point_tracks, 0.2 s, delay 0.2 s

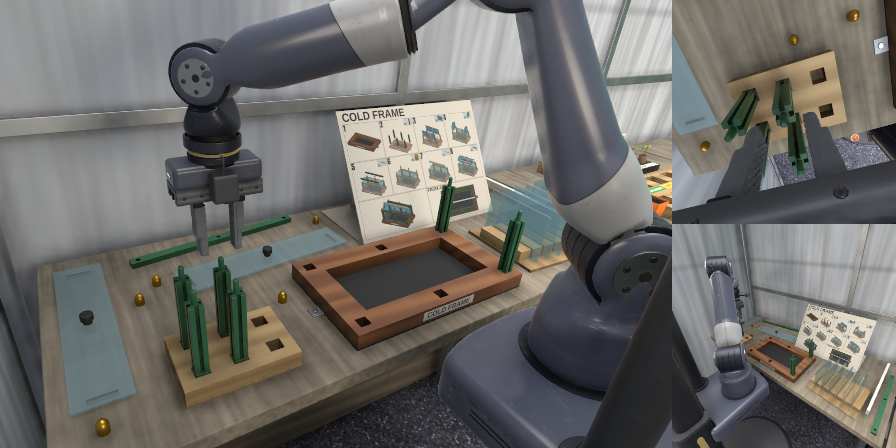R -160 24 623, -6 89 46, 86 -19 48, 36. Base. Camera 504, 6 -89 -46
0: (213.0, 157.6, 0.567)
1: (198.4, 245.2, 0.609)
2: (238.1, 236.6, 0.636)
base: (0.000, 0.000, 0.000)

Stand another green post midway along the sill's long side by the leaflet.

0: (215.2, 191.1, 0.588)
1: (200.9, 273.5, 0.630)
2: (239.2, 264.1, 0.657)
